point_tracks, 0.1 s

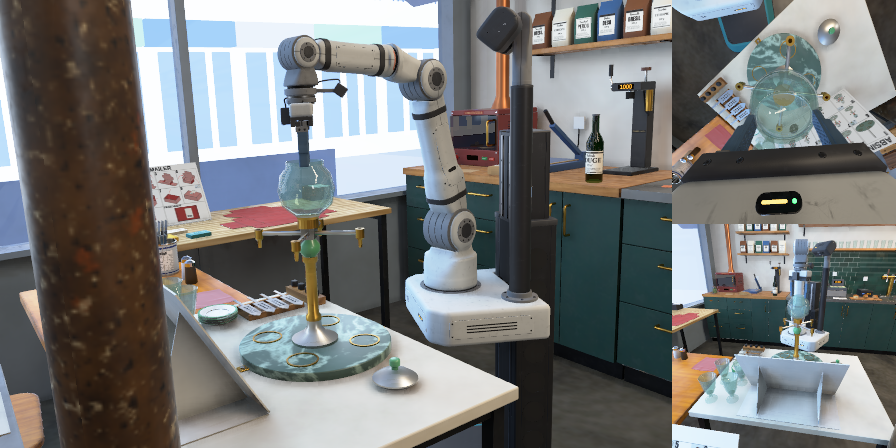R -69 -141 1314, 5 98 20, 3 20 -98, 80. Base. Camera 557, -5 -98 -20
0: (300.3, 102.4, 1.290)
1: (304.1, 156.3, 1.363)
2: (303.0, 160.6, 1.265)
base: (0.000, 0.000, 0.000)

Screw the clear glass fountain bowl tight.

0: (300.2, 102.1, 1.289)
1: (314.2, 155.8, 1.354)
2: (292.2, 160.4, 1.272)
